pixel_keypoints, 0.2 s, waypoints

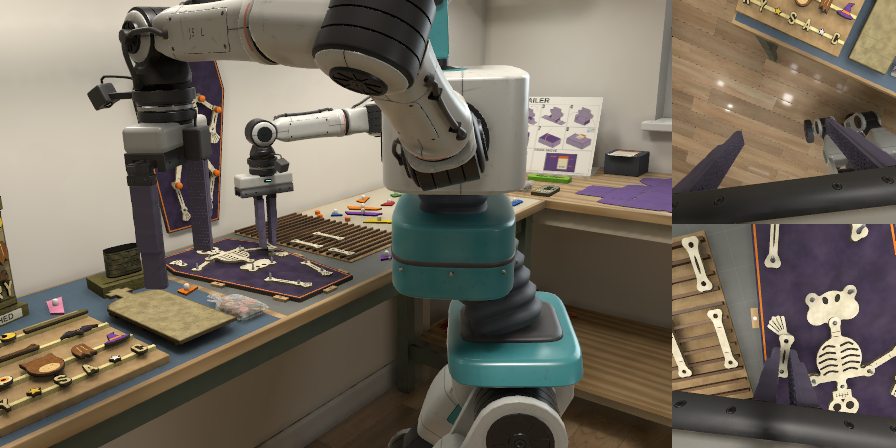R -162 42 1533, 3 96 27, -88 16 -45, 13. L -187 41 782, 4 96 27, 18 -27 95, 128. Base. Camera 478, -4 -96 -27

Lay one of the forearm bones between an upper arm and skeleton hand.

R428455501437527500427530502 B500500500
